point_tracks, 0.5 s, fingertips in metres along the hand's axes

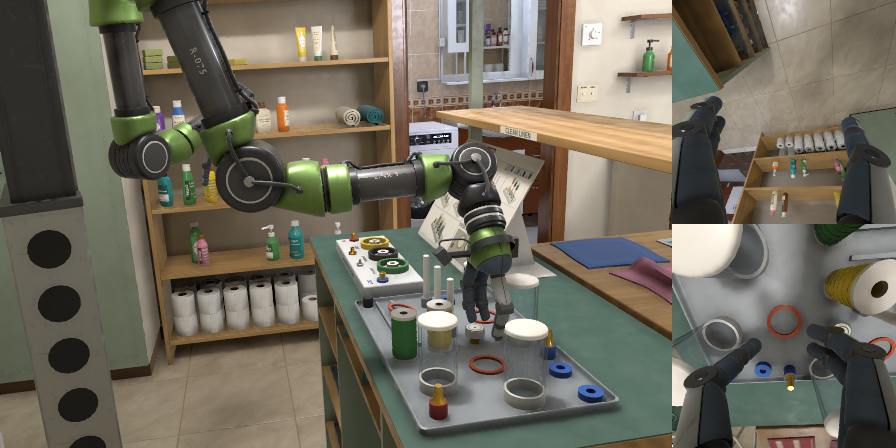R 238 152 932, 5 96 26, -19 -25 95, 50, tips 0 -34 145, 12 33 147, -12 33 147. L -295 -125 1647, 15 90 41, -97 6 23, 126, tips 0 75 145, 12 -74 147, -12 -74 147. Base. Camera 1345, -5 -96 -26
0: (487.7, 246.7, 0.901)
1: (496.6, 328.8, 0.899)
2: (477.1, 311.0, 0.965)
3 thumb: (0.000, -0.034, 0.145)
4 index: (0.012, 0.033, 0.147)
5 middle: (-0.012, 0.033, 0.147)
10: (218.6, 136.6, 1.597)
11: (204.6, 180.0, 1.664)
12: (253.5, 175.9, 1.630)
13 thumb: (0.000, 0.075, 0.145)
14 index: (0.012, -0.074, 0.147)
15 middle: (-0.012, -0.074, 0.147)
base: (0.000, 0.000, 0.000)

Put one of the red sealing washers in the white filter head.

0: (487.9, 264.6, 0.908)
1: (496.9, 346.2, 0.906)
2: (477.4, 327.1, 0.973)
10: (218.5, 136.6, 1.597)
11: (204.5, 180.1, 1.664)
12: (253.5, 175.9, 1.630)
